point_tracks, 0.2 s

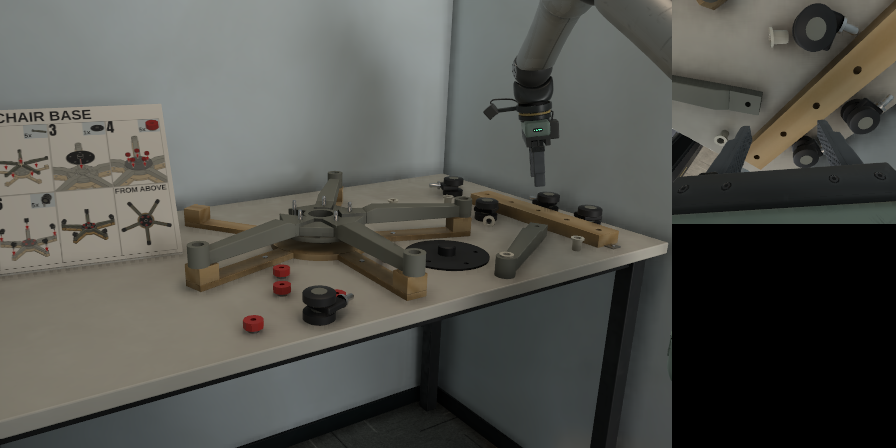R 423 -101 1364, 14 95 29, 19 -31 93, 75. Camera 427, 1 -95 -30
0: (533.8, 117.7, 1.330)
1: (539.0, 180.2, 1.320)
2: (534.4, 169.4, 1.408)

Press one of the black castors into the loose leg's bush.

0: (537.3, 110.4, 1.382)
1: (545.1, 170.2, 1.371)
2: (538.4, 160.5, 1.460)
